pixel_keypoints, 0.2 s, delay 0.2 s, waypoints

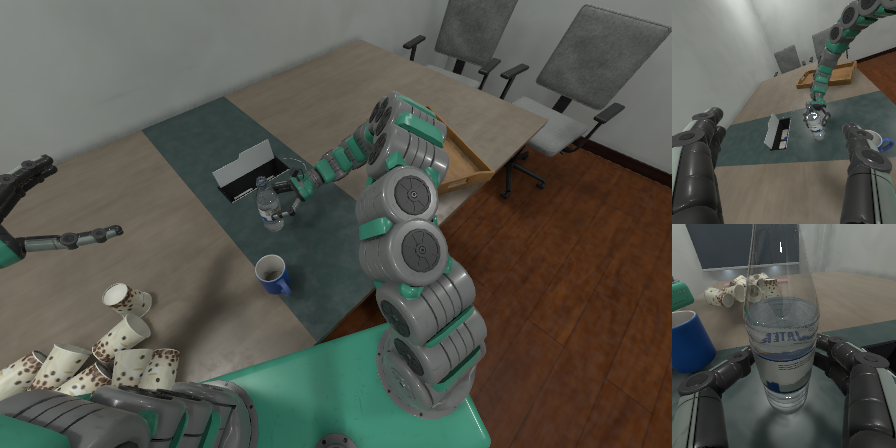R -199 -50 821, -82 56 -8, -52 -70 49, 54, tips 0 -35 145, 12 36 146, -12 36 146. L -418 -39 433, 51 -55 66, 71 71 3, 126, tips 0 75 145, 12 -74 147, -12 -74 147. Camera 1481, 0 -58 -82

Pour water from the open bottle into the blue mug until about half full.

R457441460427485467419464451t500526492i500479495m500479495 L142528500
